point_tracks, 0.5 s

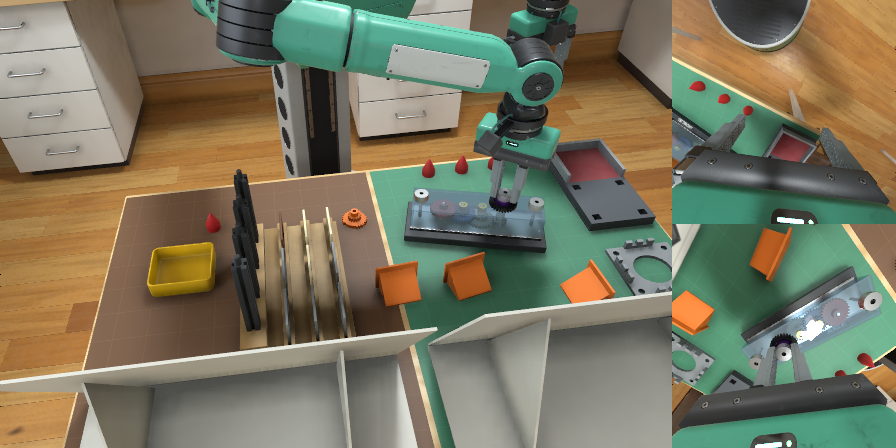R 272 -53 892, 5 73 68, -86 -32 40, 21. L 363 -277 1034, 4 73 68, 90 -32 29, 110. Camera 673, -5 -73 -68
0: (518.0, 126.6, 0.810)
1: (517.4, 193.9, 0.883)
2: (492.1, 186.3, 0.900)
10: (544.2, 9.9, 0.952)
11: (558.0, 65.4, 1.053)
12: (501.9, 82.7, 1.016)

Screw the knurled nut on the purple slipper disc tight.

0: (517.5, 126.2, 0.811)
1: (509.4, 192.8, 0.886)
2: (499.0, 187.1, 0.898)
10: (544.0, 9.9, 0.952)
11: (557.9, 65.4, 1.053)
12: (501.8, 82.7, 1.015)
